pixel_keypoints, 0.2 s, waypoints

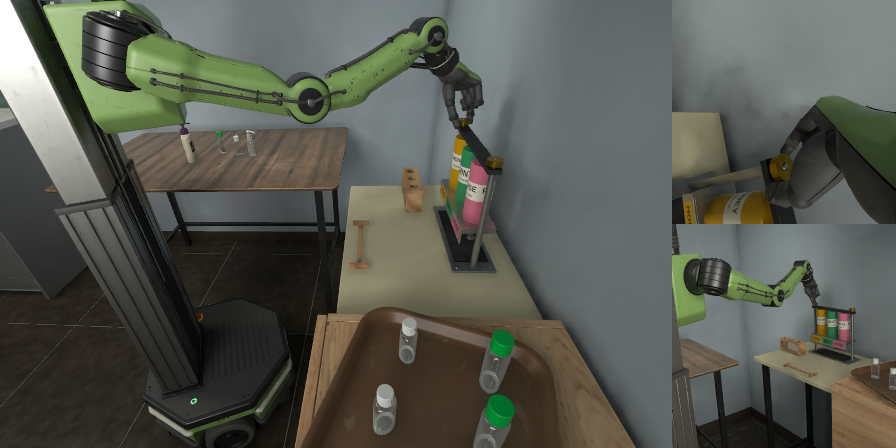R 313 -254 823, 24 92 30, 80 -36 47, 21, tips 15 22 125, 15 72 126, 6 43 74, -10 40 66. Base. Camera 1292, -6 -84 -55

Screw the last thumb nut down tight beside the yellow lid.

R619267500621347502629343498t500502500i499498500m500500500r500500500 B500500500
